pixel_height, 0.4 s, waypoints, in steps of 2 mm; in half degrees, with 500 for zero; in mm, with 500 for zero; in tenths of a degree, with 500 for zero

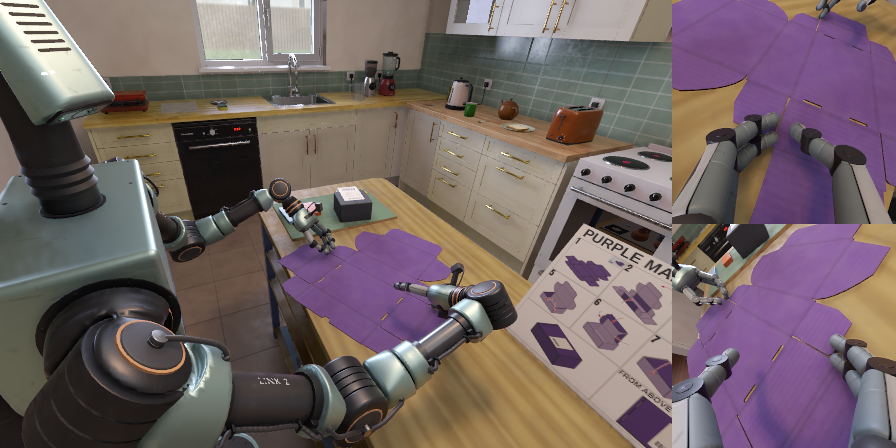R 225 575 609, -33 59 73, 89 45 5, 101, tips 0 -59 146, 12 57 147, -12 60 146. L -12 599 833, 65 66 -38, -38 -15 -91, 11, tips 0 15 145, 12 -13 147, -12 -14 146. Base. Camera 1473, 1 52 85, 100 -3 0

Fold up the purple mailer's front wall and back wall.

R414309448499515502499t500500500i500500500m500499500 L332252437500516500501t500500500i500500500m500498502 B500500500
